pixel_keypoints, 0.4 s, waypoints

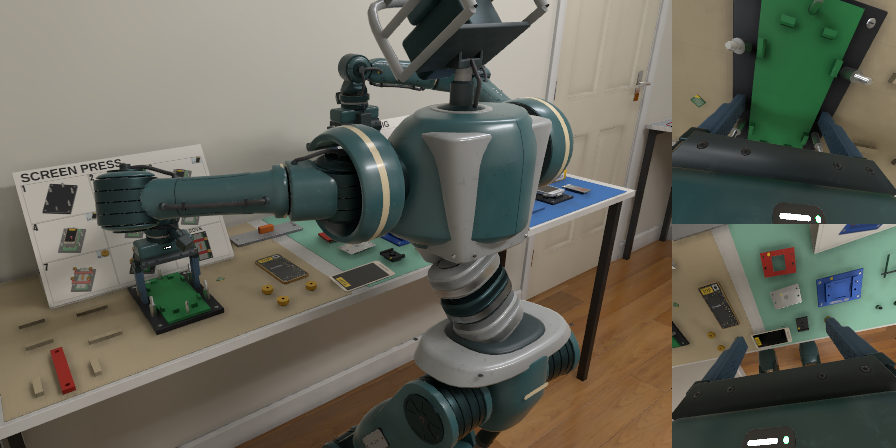R 45 -159 1247, 2 93 37, 82 -23 52, 110. L -356 140 1114, 2 93 37, -82 23 -52, 102. Base. Camera 564, -2 -93 -37

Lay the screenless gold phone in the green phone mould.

L326506493 B500500500
